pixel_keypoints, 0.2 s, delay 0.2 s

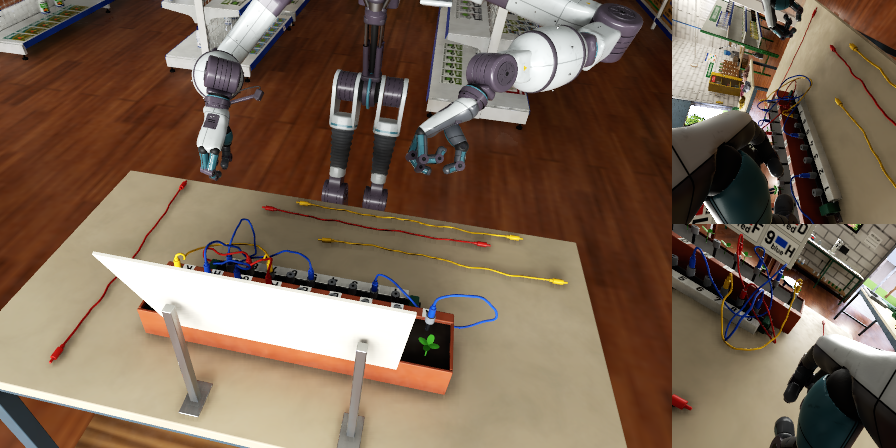R -309 -138 1274, -4 75 66, -27 63 -73, 9, tips 24 37 133, 26 79 135, 9 54 93. L 228 -110 1065, 2 100 4, 100 -2 7, 12, tips 25 -35 133, 26 -81 135, 9 -54 93. Base. Camera 861, 4 -75 -66

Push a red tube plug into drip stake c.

R378363500t500500499i500500500m500500500 L600345500605425500594426500t500500500i500499500m500500500 B500552500
